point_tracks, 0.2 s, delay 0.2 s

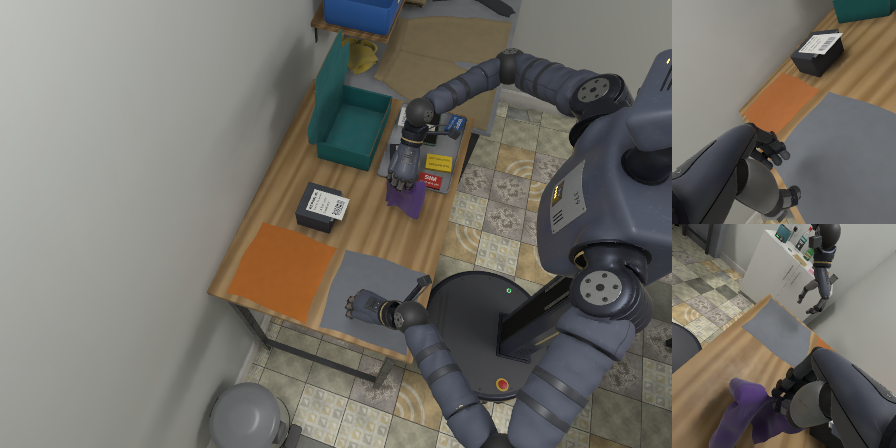R 201 -110 1259, 0 46 89, -31 84 -44, 0, tips 15 38 124, 22 50 125, 3 49 125, -13 47 122, -28 49 109. L 86 227 1136, 1 46 89, 82 50 -27, 36, tips 15 -21 125, 21 -72 125, 4 -72 125, -12 -72 122, -28 -74 109. Base. Camera 1217, -1 -46 -89
0: (410.5, 160.7, 1.152)
1: (405.1, 182.4, 1.263)
2: (403.4, 187.9, 1.254)
3: (0.015, 0.038, 0.124)
4: (0.022, 0.050, 0.125)
5: (0.003, 0.049, 0.125)
6: (-0.013, 0.047, 0.122)
7: (-0.028, 0.049, 0.109)
10: (370.7, 295.6, 1.029)
11: (377.1, 315.9, 1.128)
12: (359.0, 304.0, 1.143)
13: (0.015, -0.021, 0.125)
14: (0.021, -0.072, 0.125)
15: (0.004, -0.072, 0.125)
16: (-0.012, -0.072, 0.122)
17: (-0.028, -0.074, 0.109)
base: (0.000, 0.000, 0.000)

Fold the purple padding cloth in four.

0: (410.3, 161.3, 1.160)
1: (405.4, 182.0, 1.272)
2: (403.8, 187.6, 1.263)
3: (0.019, 0.069, 0.109)
4: (0.019, 0.031, 0.116)
5: (0.005, 0.040, 0.121)
6: (-0.013, 0.048, 0.122)
10: (370.5, 295.7, 1.029)
11: (376.9, 316.0, 1.128)
12: (358.8, 304.0, 1.143)
13: (0.015, -0.021, 0.124)
14: (0.021, -0.073, 0.125)
15: (0.004, -0.073, 0.125)
17: (-0.027, -0.074, 0.109)
